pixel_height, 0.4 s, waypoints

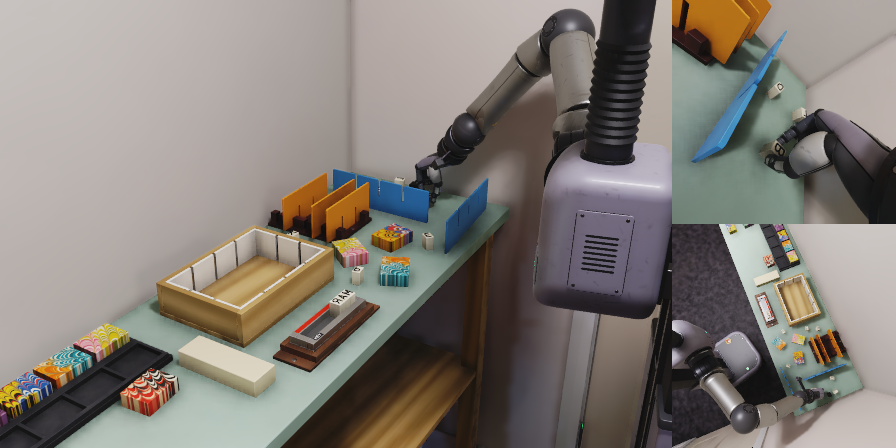R 191 708 1593, 0 100 0, -62 0 78, 8, tips 13 24 104, 13 51 106, 6 38 53, -9 36 47. Base. Camera 734, -1 44 90, 100 1 0

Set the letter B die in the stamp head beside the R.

R427189041500499500523t500485500i500518500m500500502r500499504 B500500500
